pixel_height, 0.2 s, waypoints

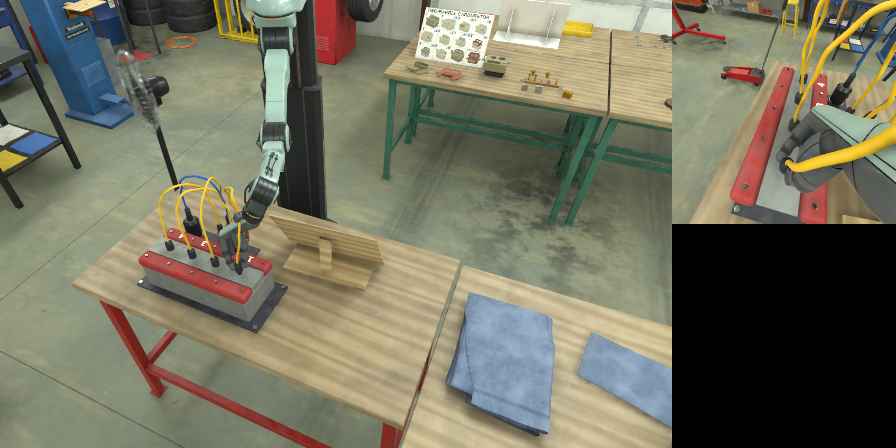R -322 1020 936, 2 87 -49, -82 30 48, 0, tips -2 42 145, 23 66 150, 8 54 76, -14 51 67. Base. Camera 1186, -1 67 74, 100 2 0

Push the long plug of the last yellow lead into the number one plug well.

R236269146502500501500t524538487i505466482m500500500r500500500 B500500500
